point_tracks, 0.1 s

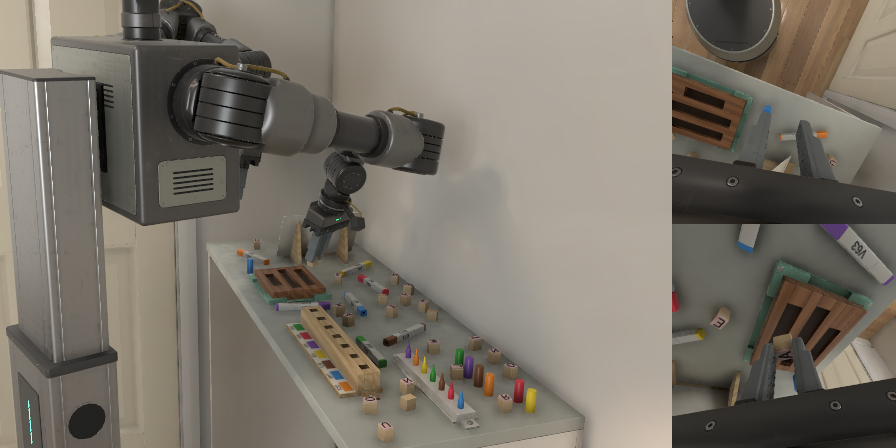R -47 68 1718, -31 85 43, -58 19 -79, 19. L -234 -73 1810, -18 97 17, -48 -24 85, 29. Base. Camera 597, 3 -97 -26
0: (330.7, 207.1, 1.666)
1: (319.1, 251.7, 1.734)
2: (308.5, 255.7, 1.703)
10: (242.1, 140.3, 1.789)
11: (230.1, 189.2, 1.830)
12: (237.8, 193.5, 1.789)
base: (0.000, 0.000, 0.000)

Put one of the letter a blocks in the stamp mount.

0: (315.9, 207.7, 1.679)
1: (310.9, 251.7, 1.750)
2: (299.9, 253.3, 1.735)
10: (242.1, 140.2, 1.789)
11: (230.2, 189.2, 1.831)
12: (237.9, 193.5, 1.790)
base: (0.000, 0.000, 0.001)
